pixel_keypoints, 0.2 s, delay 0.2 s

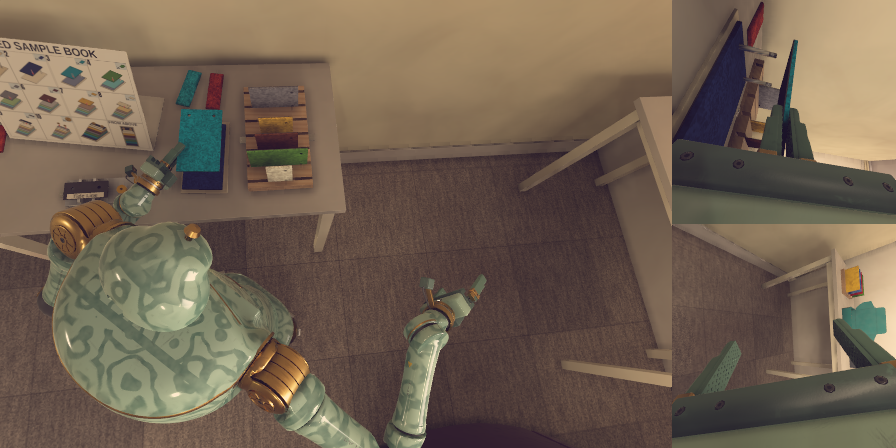R 315 159 924, 60 -37 71, 59 -40 -70, 110. L -452 -221 1067, 53 -81 27, 9 -26 -96, 7. Base. Camera 1102, 10 -26 -96

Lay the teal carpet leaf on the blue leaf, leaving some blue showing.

R604631500 L319434505345386509347390501 B500500500
